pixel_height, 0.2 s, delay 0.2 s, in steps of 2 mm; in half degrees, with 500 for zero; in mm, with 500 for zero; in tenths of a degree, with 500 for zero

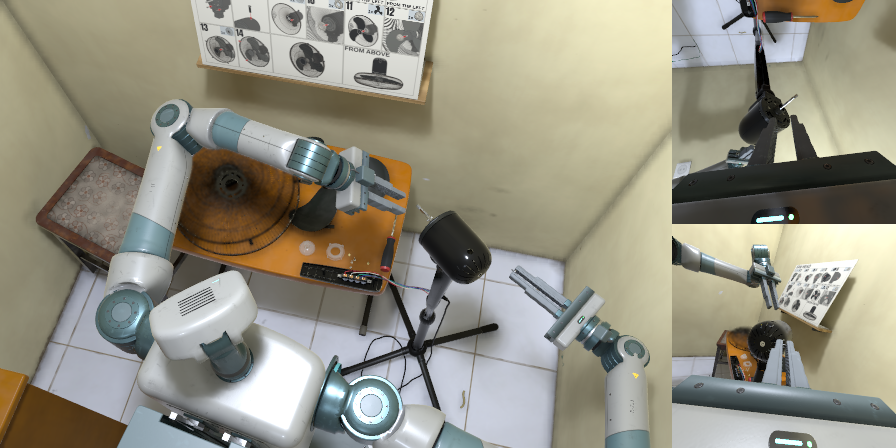R 351 1229 471, -71 4 70, 69 -18 71, 7. L 101 1191 628, 70 71 1, 6 -7 100, 25. Base. Camera 2259, -3 90 44, 100 3 0

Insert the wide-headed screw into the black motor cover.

R505287495487503515498 L408210527560537539500 B500500500
